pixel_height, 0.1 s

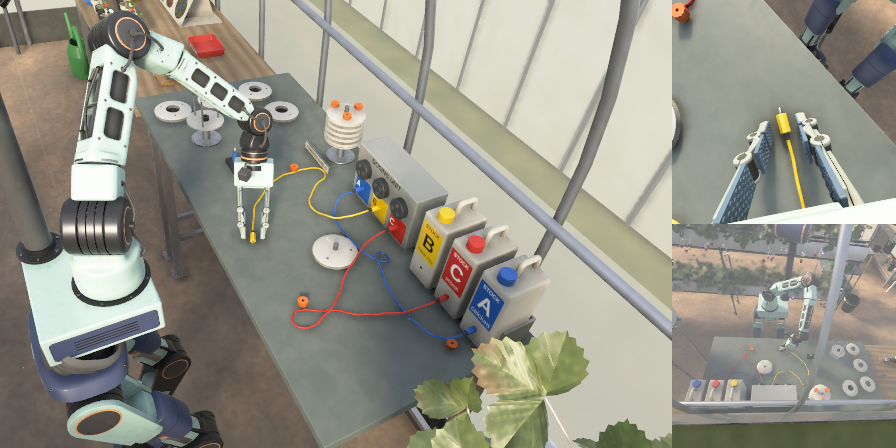R -104 990 1004, 3 92 -40, -100 0 -9, 35. Base. Camera 1015, 8 68 73, 99 -11 0

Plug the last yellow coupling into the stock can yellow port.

R252229023500500500490
